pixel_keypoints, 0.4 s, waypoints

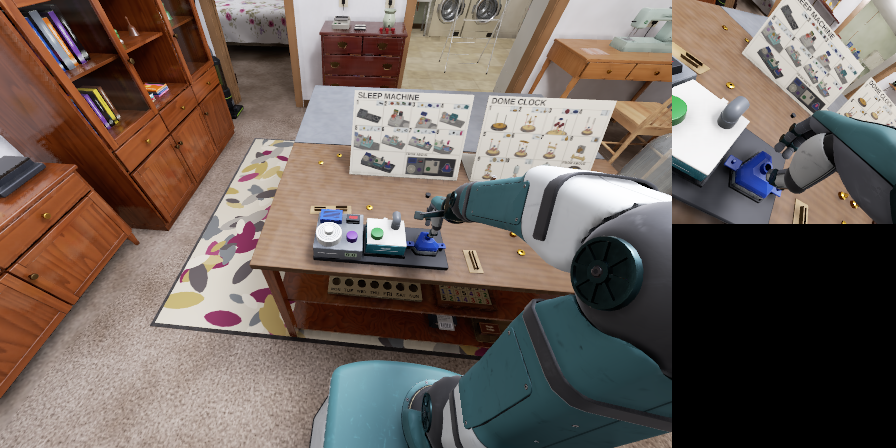R 266 11 711, 0 67 75, 21 -73 65, 26, tips 15 26 124, 24 67 125, 6 68 125. Base. Head 7 50. Camera 653, 0 -65 -76

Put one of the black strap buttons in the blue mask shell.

R609452485595512483595490491t500500500i500500500m499500500 B500500500 E501500
